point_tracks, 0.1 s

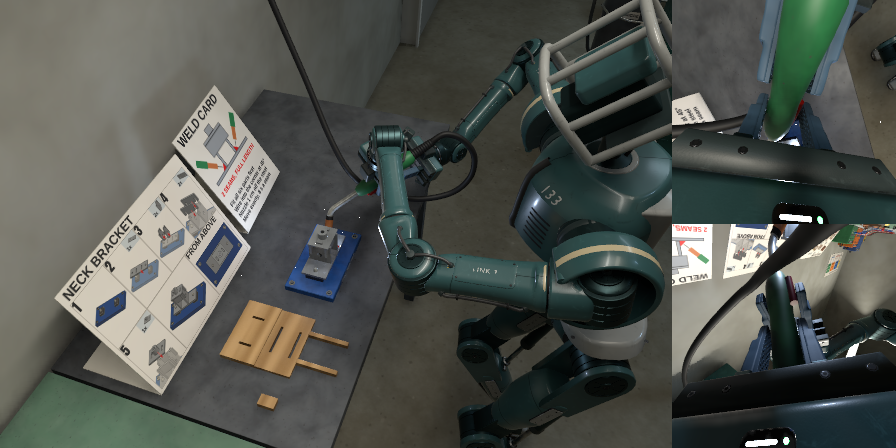R 131 -128 1433, -80 31 -51, 52 79 -32, 33. L 94 -99 1435, -5 35 94, 53 80 -28, 40. Base. Camera 1117, -2 -69 -72
0: (426.5, 156.2, 1.494)
1: (384.0, 160.7, 1.441)
2: (396.2, 177.9, 1.424)
10: (380.5, 158.7, 1.323)
11: (381.4, 191.4, 1.426)
12: (367.7, 171.6, 1.443)
base: (0.000, 0.000, 0.000)

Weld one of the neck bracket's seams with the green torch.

0: (426.6, 156.0, 1.493)
1: (385.0, 161.9, 1.439)
2: (395.2, 176.0, 1.424)
10: (379.7, 158.6, 1.323)
11: (380.1, 190.5, 1.427)
12: (367.4, 172.2, 1.443)
